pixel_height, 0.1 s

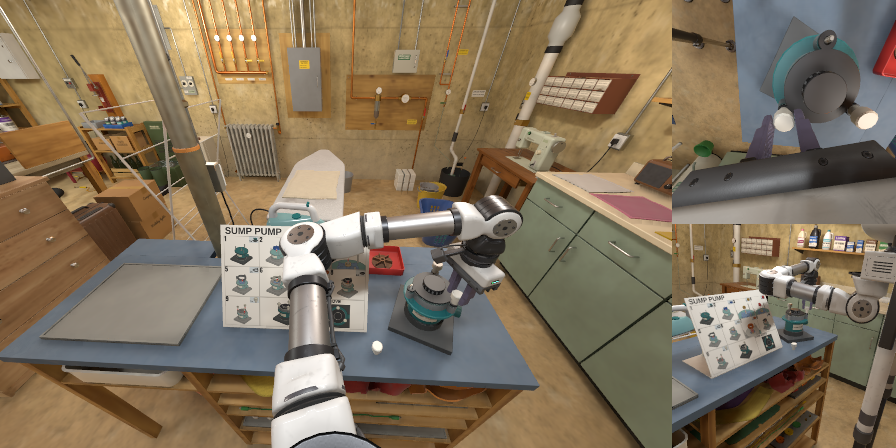R 298 453 349, 0 100 0, -29 1 96, 29. Base. Camera 629, 0 57 82, 100 0 0

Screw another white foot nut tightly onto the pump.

R457293175500445500513 B500500500
